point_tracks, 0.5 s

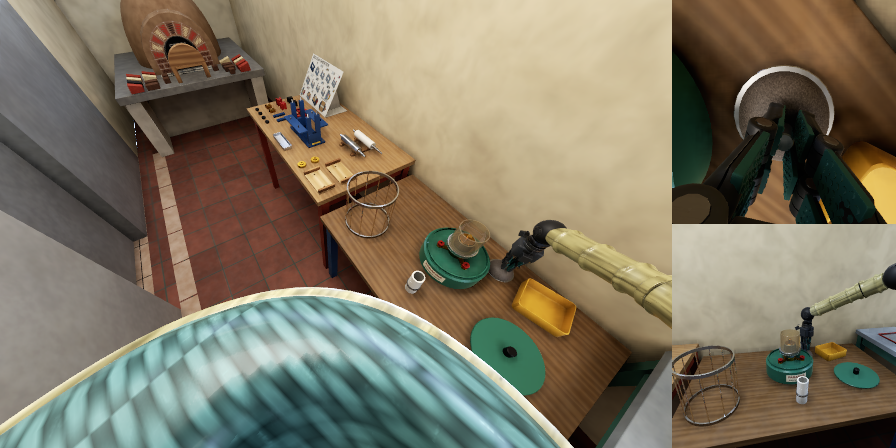R 726 169 945, 0 61 79, 85 42 -32, 11. Base. Camera 1622, 0 -61 -79
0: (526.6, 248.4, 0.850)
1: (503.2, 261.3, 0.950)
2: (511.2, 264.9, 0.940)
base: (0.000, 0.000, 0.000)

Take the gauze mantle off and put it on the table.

0: (525.2, 249.2, 0.855)
1: (499.2, 260.7, 0.959)
2: (513.2, 266.9, 0.941)
